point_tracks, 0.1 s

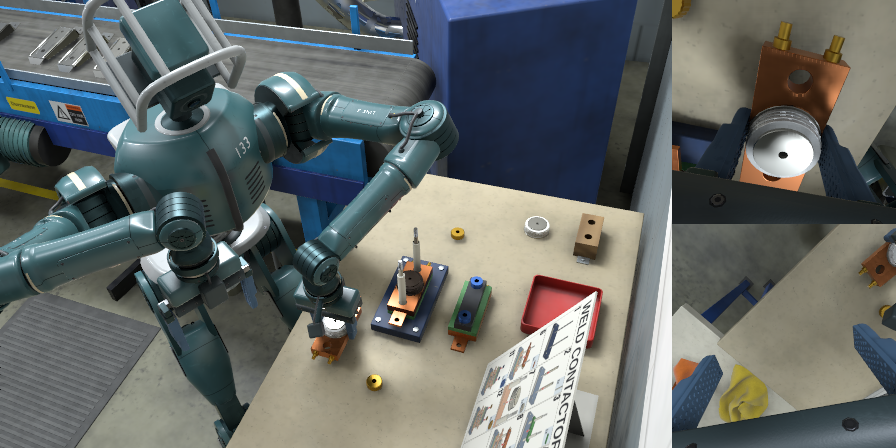R -180 146 1036, 11 71 69, 80 -48 37, 110. L 1 196 1290, 16 63 76, -92 -19 35, 54. Base. Camera 1076, -11 -71 -69
0: (196.6, 265.9, 0.953)
1: (178.6, 342.4, 1.012)
2: (252.4, 296.8, 1.060)
10: (324.5, 291.3, 1.199)
11: (317.9, 321.9, 1.303)
12: (353.6, 331.5, 1.277)
base: (0.000, 0.000, 0.000)

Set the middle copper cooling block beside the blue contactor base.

0: (196.3, 265.6, 0.953)
1: (178.4, 342.1, 1.012)
2: (252.2, 296.5, 1.060)
10: (325.8, 298.2, 1.213)
11: (321.5, 328.6, 1.315)
12: (352.1, 336.9, 1.292)
